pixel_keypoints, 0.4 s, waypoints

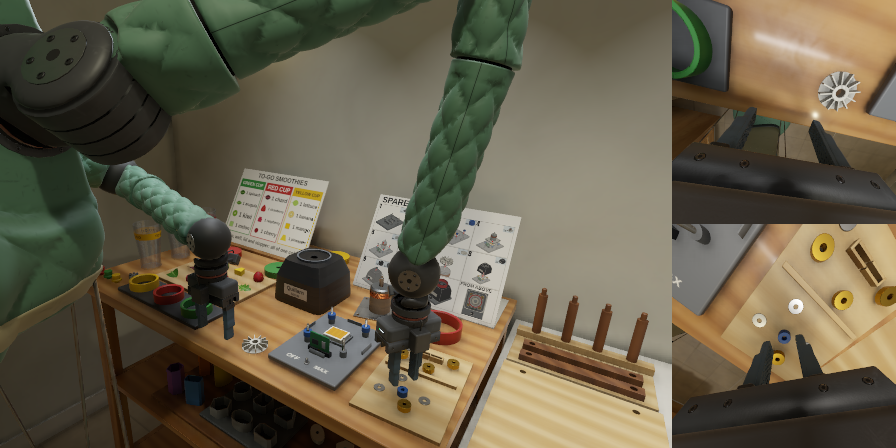R 127 282 728, -4 96 28, 91 -9 40, 33. L -269 230 869, -3 96 28, 84 17 -51, 74. Base. Camera 524, 3 -96 -28

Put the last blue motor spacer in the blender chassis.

R571659508554748506576736511 L376578499 B500500500
